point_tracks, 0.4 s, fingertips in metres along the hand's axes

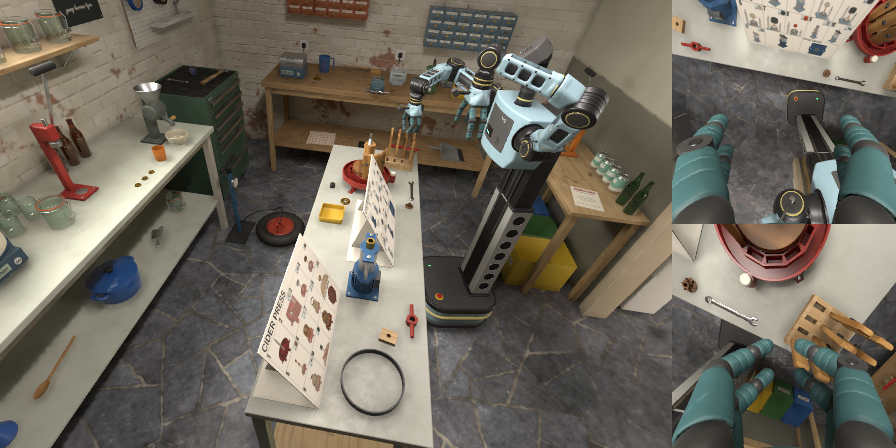R 374 -482 1723, -6 75 66, -34 -64 69, 21, tips 19 -18 131, 19 18 131, -19 19 131, -19 -19 131. L 452 -334 1159, -5 75 66, -2 -66 75, 112, tips 19 66 131, 19 -66 131, -19 -66 131, -19 66 131. Base. Camera 1022, 6 -75 -66
0: (413.6, 105.2, 1.644)
1: (410.5, 130.1, 1.709)
2: (406.6, 126.5, 1.737)
3 thumb: (0.019, -0.018, 0.131)
4 index: (0.019, 0.018, 0.131)
5 middle: (-0.019, 0.019, 0.131)
6 ring: (-0.019, -0.019, 0.131)
10: (478.8, 90.1, 1.080)
11: (461.3, 117.2, 1.208)
12: (473.5, 134.4, 1.109)
13 thumb: (0.019, 0.066, 0.131)
14 index: (0.019, -0.066, 0.131)
15 middle: (-0.019, -0.066, 0.131)
16 ring: (-0.019, 0.066, 0.131)
base: (0.000, 0.000, 0.000)

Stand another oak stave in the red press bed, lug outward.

0: (419.8, 107.8, 1.706)
1: (418.8, 130.6, 1.781)
2: (411.0, 129.2, 1.789)
3 thumb: (0.019, -0.019, 0.131)
6 ring: (-0.019, -0.020, 0.130)
10: (478.9, 90.0, 1.080)
11: (461.3, 117.2, 1.208)
12: (473.5, 134.3, 1.110)
